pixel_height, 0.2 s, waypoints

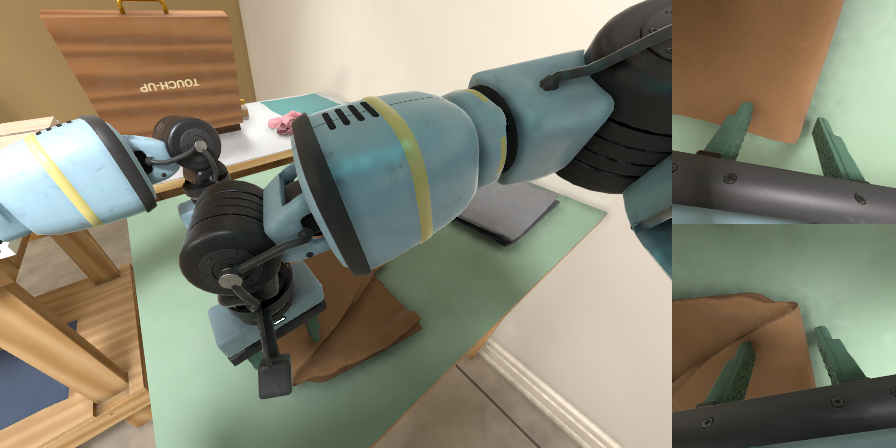R -62 347 166, 9 99 4, -84 10 -54, 62. L -177 346 347, 15 99 -5, -83 10 -55, 62. Base. Head -9 39. Camera 384, 0 63 78, 100 0 0

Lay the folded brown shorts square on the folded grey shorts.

R291352017500500500500 L242258018500500500500 B500500500 E501505
